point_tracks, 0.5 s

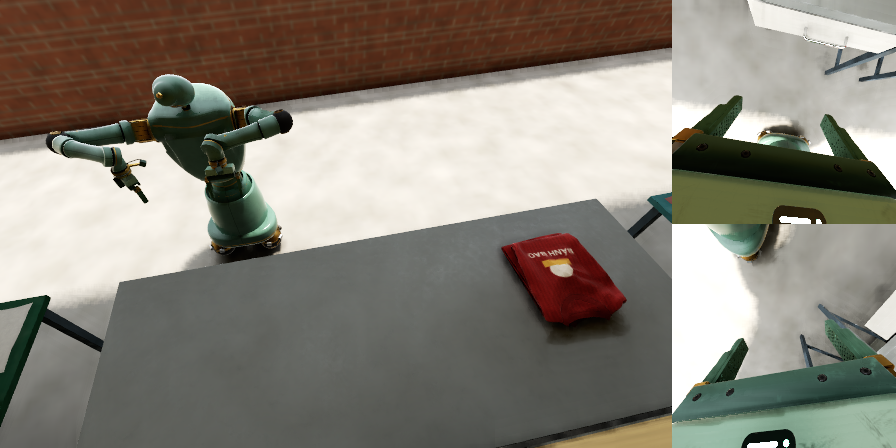R -866 -132 1436, 3 62 78, 74 51 -43, 108. L -466 -132 1399, 9 85 52, -99 13 -5, 110. Base. Camera 1955, -4 -62 -78
0: (122.7, 172.6, 1.342)
1: (130.6, 186.1, 1.464)
2: (144.6, 199.9, 1.408)
10: (218.3, 165.7, 1.336)
11: (210.7, 194.0, 1.396)
12: (241.3, 190.1, 1.402)
base: (0.000, 0.000, 0.000)

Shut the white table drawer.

done
